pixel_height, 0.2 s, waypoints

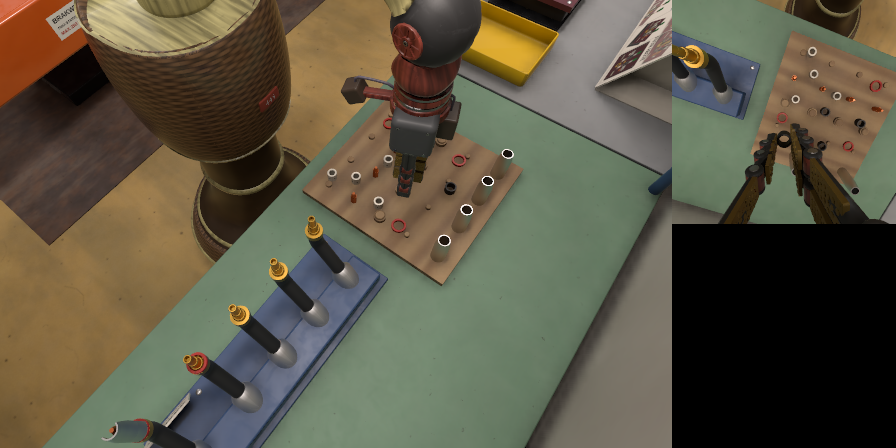R 79 556 344, 0 100 0, 27 0 96, 19. Camera 711, -4 90 44, 100 5 0

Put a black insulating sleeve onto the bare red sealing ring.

R381190186500486501494
